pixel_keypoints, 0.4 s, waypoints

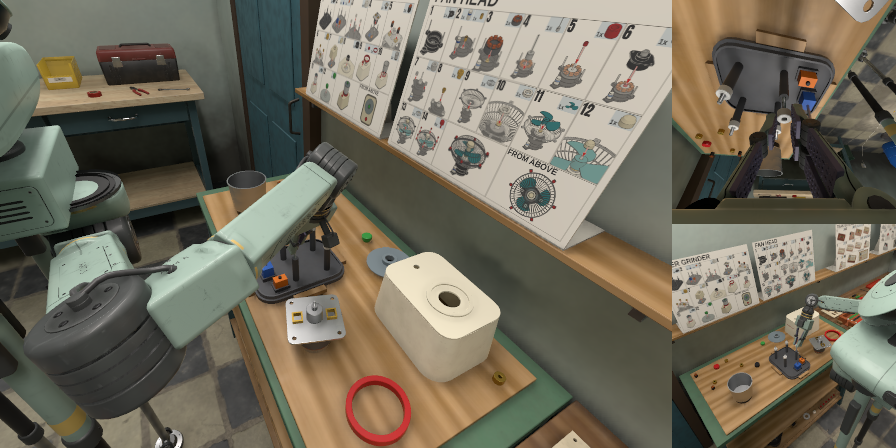R -89 36 740, -32 50 81, -78 34 -52, 17. Base. Camera 615, 3 -81 -58

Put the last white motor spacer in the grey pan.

R473491516465528511454535517 B500500500
